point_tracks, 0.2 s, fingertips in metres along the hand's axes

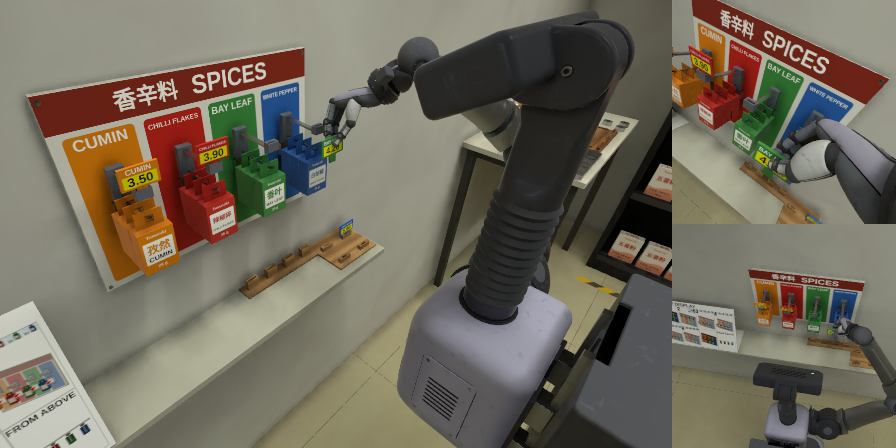R -4 -158 740, -35 91 23, -78 -42 47, 0, tips 13 33 104, 18 46 106, 4 46 105, -11 45 102. Base. Camera 1522, 4 -81 -58
0: (355.6, 75.3, 0.713)
1: (336.9, 140.5, 0.735)
2: (328.4, 137.1, 0.745)
3 thumb: (0.013, 0.033, 0.104)
4 index: (0.018, 0.046, 0.106)
5 middle: (0.004, 0.046, 0.105)
6 ring: (-0.011, 0.045, 0.102)
base: (0.000, 0.000, 0.000)

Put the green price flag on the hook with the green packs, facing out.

0: (322.0, 51.2, 0.671)
1: (303.0, 121.0, 0.694)
2: (294.6, 117.7, 0.703)
3 thumb: (0.013, 0.040, 0.102)
4 index: (0.017, 0.043, 0.104)
5 middle: (0.004, 0.044, 0.104)
6 ring: (-0.010, 0.044, 0.101)
